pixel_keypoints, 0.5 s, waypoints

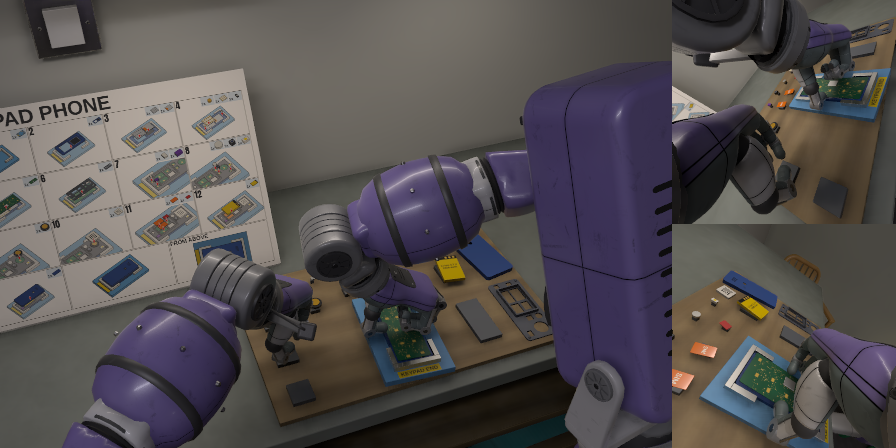R 90 147 996, 0 77 64, 97 -15 19, 24, tips 16 20 106, 16 74 107, 6 44 67, -10 41 60. L -58 159 941, 0 77 63, -34 60 -73, 3, tips 17 -33 106, 19 -60 108, 7 -44 74, -10 -40 66. Base. Camera 761, 0 -78 -63

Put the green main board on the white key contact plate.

R569562500546662499580653500t499497500i500502500m500500500r500500500 L452580500453687502457672498t500500500i500500500m500500500r500500500 B500500500
